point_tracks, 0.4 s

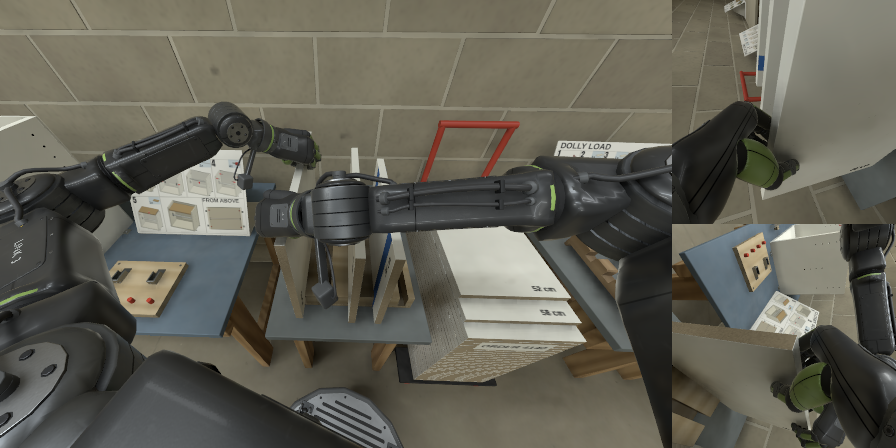R -93 2 449, 3 1 100, -100 -2 3, 13, tips 16 34 124, 20 62 125, 4 62 126, -12 62 121, -28 60 110. L -86 -163 610, 3 2 100, -100 -4 3, 13, tips 17 -30 124, 21 -58 126, 5 -59 125, -13 -58 122, -28 -56 110. Base. Head 21 46. Camera 632, 0 -69 -72
0: (269.5, 223.5, 0.329)
1: (296.8, 224.0, 0.448)
2: (280.3, 223.7, 0.449)
3: (0.016, 0.034, 0.124)
4: (0.020, 0.062, 0.125)
5: (0.004, 0.062, 0.126)
6: (-0.012, 0.062, 0.121)
7: (-0.028, 0.060, 0.110)
10: (294.0, 147.7, 0.490)
11: (297.4, 163.1, 0.611)
12: (309.5, 163.5, 0.610)
13: (0.017, -0.030, 0.124)
14: (0.021, -0.058, 0.126)
15: (0.005, -0.059, 0.125)
16: (-0.013, -0.058, 0.122)
17: (-0.028, -0.056, 0.110)
base: (0.000, 0.000, 0.000)
head: (0.361, 0.799)

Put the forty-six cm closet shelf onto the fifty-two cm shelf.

0: (252.2, 178.2, 0.259)
1: (286.1, 192.8, 0.379)
2: (274.3, 192.6, 0.379)
3: (0.019, 0.062, 0.111)
4: (0.020, 0.047, 0.119)
5: (0.005, 0.052, 0.121)
6: (-0.012, 0.058, 0.120)
7: (-0.028, 0.059, 0.110)
10: (287.2, 105.8, 0.417)
11: (295.4, 132.4, 0.537)
12: (303.6, 132.6, 0.537)
13: (0.019, -0.063, 0.110)
14: (0.019, -0.040, 0.118)
15: (0.004, -0.052, 0.122)
16: (-0.012, -0.053, 0.120)
17: (-0.028, -0.057, 0.110)
